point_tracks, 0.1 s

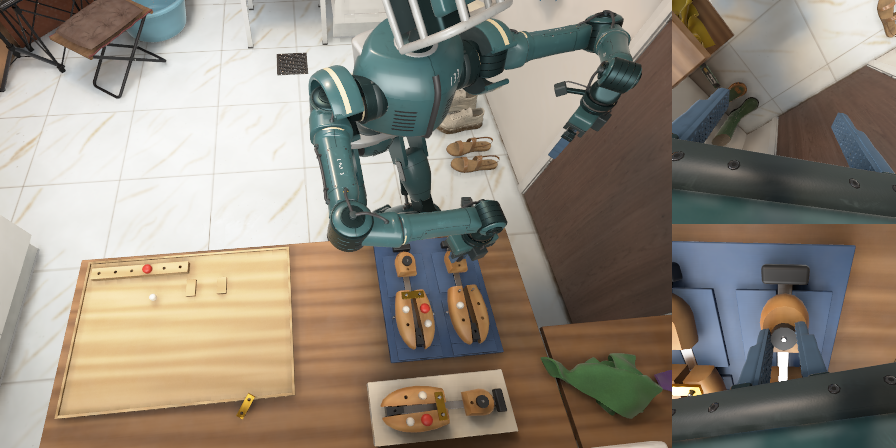R 321 83 1007, -2 46 89, 94 -29 17, 25. L 595 -219 1001, -2 46 89, 67 -66 36, 110. Base. Camera 1756, 2 -46 -89
0: (473.4, 234.8, 0.901)
1: (450.2, 257.6, 1.003)
2: (465.4, 252.4, 1.011)
10: (592.5, 104.9, 0.895)
11: (575.2, 124.5, 1.024)
12: (552.4, 153.5, 0.978)
base: (0.000, 0.000, 0.000)

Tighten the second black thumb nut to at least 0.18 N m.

0: (473.4, 235.0, 0.900)
1: (451.5, 254.3, 1.007)
2: (464.2, 255.6, 1.006)
10: (592.6, 104.8, 0.894)
11: (575.3, 124.5, 1.024)
12: (552.5, 153.5, 0.978)
